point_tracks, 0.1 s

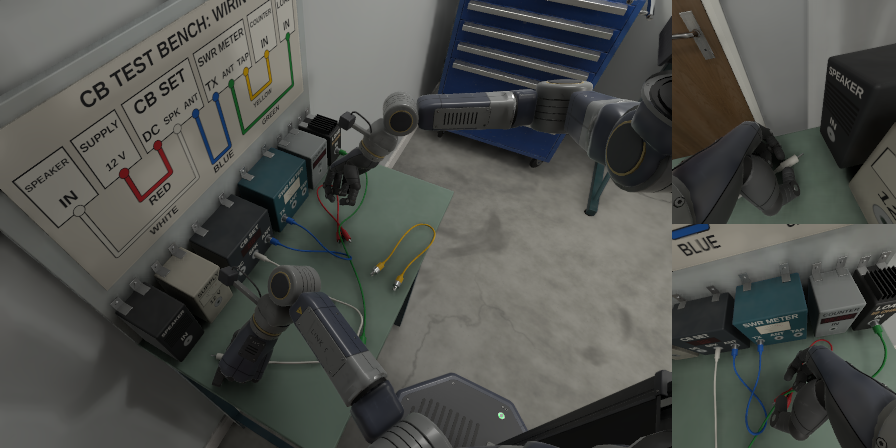R 3 -41 846, -21 97 15, -58 -25 78, 12, tips 17 28 106, 17 66 108, 6 43 74, -10 40 66, -21 39 60. L -208 263 738, -42 41 81, 35 -75 56, 6, tips 22 -31 106, 18 -61 107, 6 -45 63, -11 -43 56, -22 -42 51. Base. Camera 1602, -1 -60 -80
0: (347.7, 150.4, 0.828)
1: (340.5, 206.1, 0.834)
2: (332.0, 203.0, 0.859)
3: (0.017, 0.028, 0.106)
4: (0.017, 0.066, 0.108)
5: (0.006, 0.043, 0.074)
6: (-0.010, 0.040, 0.066)
7: (-0.021, 0.039, 0.060)
10: (240.7, 351.3, 0.641)
11: (230.2, 353.2, 0.745)
12: (223.2, 366.3, 0.730)
13: (0.022, -0.031, 0.106)
14: (0.018, -0.061, 0.107)
15: (0.006, -0.045, 0.063)
16: (-0.011, -0.043, 0.056)
17: (-0.022, -0.042, 0.051)
base: (0.000, 0.000, 0.000)

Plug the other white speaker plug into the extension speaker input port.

0: (347.6, 150.4, 0.828)
1: (340.4, 206.0, 0.834)
2: (331.9, 203.0, 0.859)
6: (-0.010, 0.040, 0.065)
10: (241.3, 352.4, 0.642)
11: (231.0, 354.0, 0.747)
12: (223.8, 367.6, 0.732)
14: (0.017, -0.064, 0.110)
16: (-0.010, -0.043, 0.056)
17: (-0.021, -0.041, 0.052)
